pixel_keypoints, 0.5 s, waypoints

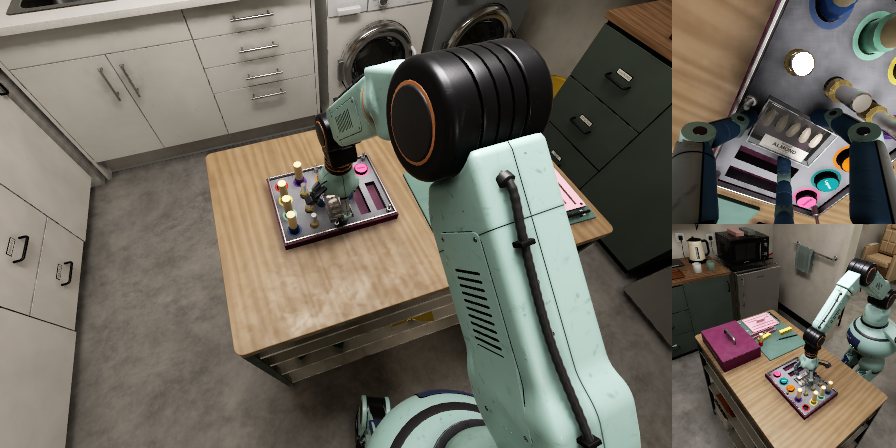R 5 -48 807, 0 52 85, -32 -81 49, 68, tips 0 -42 147, 37 21 147, -37 21 147. Base. Head 7 59. Camera 701, 0 -52 -85

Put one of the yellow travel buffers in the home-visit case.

R501418481508490478495442489t500492500i508505500m492505500 B500500500
